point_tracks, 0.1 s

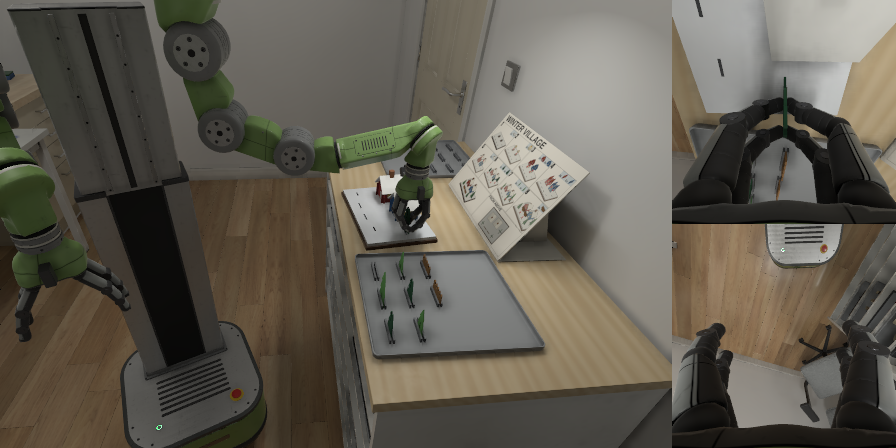R -447 151 672, -3 82 57, 89 -24 40, 126, tips 18 -74 147, 18 74 147, -18 74 147, -18 -74 147. L 200 0 1069, -3 83 55, 98 -9 18, 0, tips 19 6 146, 18 -6 146, -18 -6 145, -18 4 146. Base. Camera 1524, 3 -82 -57
0: (48.5, 256.8, 0.604)
1: (24.8, 325.4, 0.643)
2: (122.4, 297.1, 0.701)
3: (0.018, -0.074, 0.147)
4: (0.018, 0.074, 0.147)
5: (-0.018, 0.074, 0.147)
6: (-0.018, -0.074, 0.147)
10: (413.9, 184.3, 1.003)
11: (411.3, 222.8, 1.071)
12: (404.4, 223.5, 1.068)
13: (0.019, 0.006, 0.146)
14: (0.018, -0.006, 0.146)
15: (-0.018, -0.006, 0.145)
16: (-0.018, 0.004, 0.146)
base: (0.000, 0.000, 0.000)

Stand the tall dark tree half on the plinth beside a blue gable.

0: (49.0, 256.8, 0.604)
1: (25.3, 325.4, 0.643)
2: (122.8, 297.1, 0.701)
10: (413.5, 185.7, 1.005)
11: (411.4, 224.0, 1.074)
12: (404.5, 224.7, 1.070)
13: (0.019, -0.018, 0.131)
14: (0.018, 0.029, 0.123)
15: (-0.018, 0.026, 0.123)
16: (-0.018, -0.030, 0.122)
